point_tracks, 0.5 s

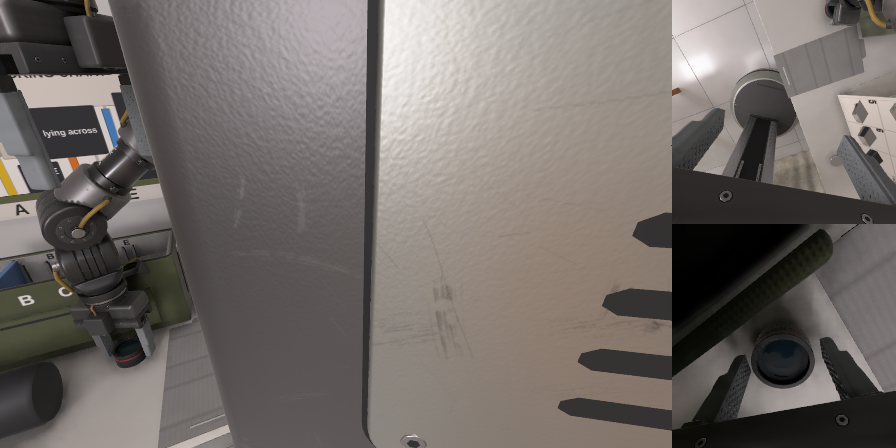R -400 241 603, 3 90 43, 100 -3 0, 68. L -229 -66 307, 3 90 43, 18 -43 89, 110. Base. Camera 492, -3 -90 -43
0: (106.8, 297.9, 0.551)
1: (105.4, 348.0, 0.603)
2: (150.9, 346.8, 0.603)
10: (51.4, 10.0, 0.255)
11: (149.4, 142.7, 0.364)
12: (33.9, 175.2, 0.249)
base: (0.000, 0.000, 0.000)

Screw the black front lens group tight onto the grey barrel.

0: (107.8, 299.4, 0.553)
1: (116.2, 348.9, 0.604)
2: (141.1, 348.3, 0.604)
10: (52.6, 9.9, 0.255)
11: (150.1, 142.5, 0.365)
12: (35.1, 174.8, 0.249)
